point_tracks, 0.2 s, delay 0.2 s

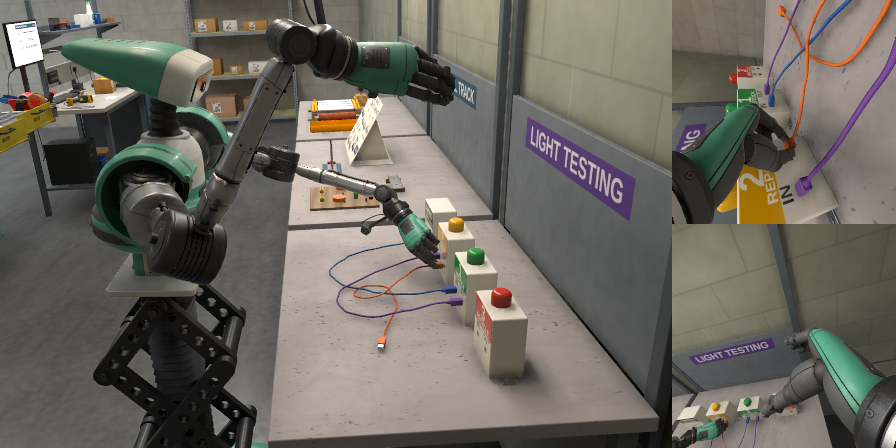R 112 -210 920, 38 25 89, 92 -7 -37, 96, tips 15 -12 123, 21 106 124, 4 106 125, -13 107 122, -28 104 102. L 258 101 1579, 71 67 21, 5 -35 94, 2, tips 17 -35 124, 16 -59 126, 6 -45 64, -10 -43 56, -22 -42 51. Base. Camera 733, -4 -93 -36
0: (383.9, 44.9, 0.813)
1: (372.2, 91.3, 0.941)
2: (446.0, 79.2, 0.898)
3: (0.015, -0.012, 0.123)
4: (0.021, 0.106, 0.124)
5: (0.004, 0.106, 0.125)
6: (-0.013, 0.107, 0.122)
7: (-0.028, 0.104, 0.102)
10: (402.0, 230.9, 1.553)
11: (433.0, 259.9, 1.589)
12: (433.9, 263.3, 1.568)
13: (0.017, -0.035, 0.124)
14: (0.016, -0.059, 0.126)
15: (0.006, -0.045, 0.064)
16: (-0.010, -0.043, 0.056)
17: (-0.022, -0.042, 0.051)
base: (0.000, 0.000, 0.000)

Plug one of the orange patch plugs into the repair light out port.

0: (385.6, 45.3, 0.813)
1: (373.5, 91.6, 0.942)
2: (447.4, 79.7, 0.898)
10: (408.5, 229.7, 1.559)
11: (439.7, 258.7, 1.593)
12: (440.4, 261.8, 1.574)
13: (0.018, -0.069, 0.107)
14: (0.023, -0.024, 0.106)
15: (0.007, -0.045, 0.063)
16: (-0.011, -0.043, 0.056)
